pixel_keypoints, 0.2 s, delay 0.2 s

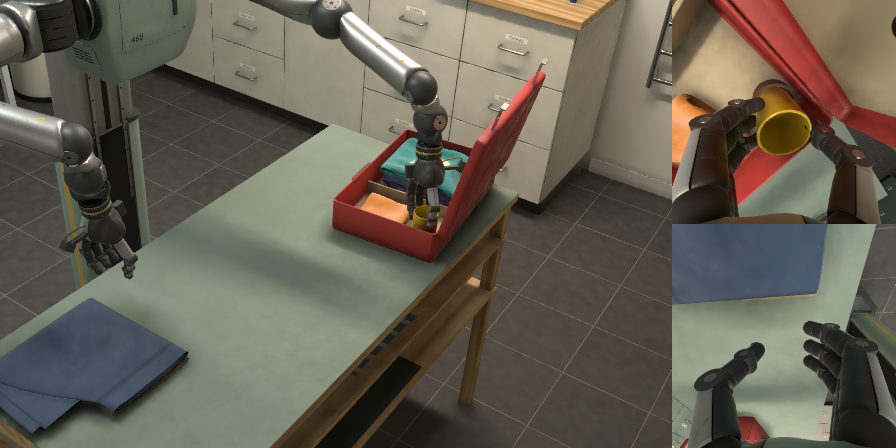R -448 87 1716, 9 77 63, -83 -30 48, 45, tips 0 -32 145, 23 30 146, 0 31 146, -23 31 147. L 209 -16 1951, 0 93 37, 21 36 -91, 55, tips 0 34 145, 23 -30 146, 0 -38 147, -23 -30 146. Base. Camera 1190, 5 -82 -58

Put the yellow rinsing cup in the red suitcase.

R266494500294570499269553501t500500500i500500500m500499500r500499500 L590418501592498505584484498t500489498i500502500m500514498r500504499 B500500500
